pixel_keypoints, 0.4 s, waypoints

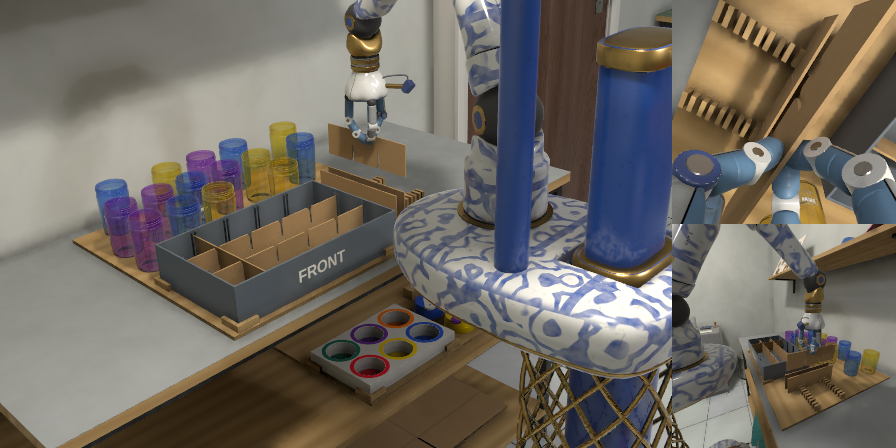R 69 -184 1823, 6 90 43, -72 34 -60, 0, tips 0 -9 146, 5 5 146, -5 5 145. Base. Camera 803, -5 -90 -43

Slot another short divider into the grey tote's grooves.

R498285451508368455495376448t500521487i477485480m522485482 B500500500
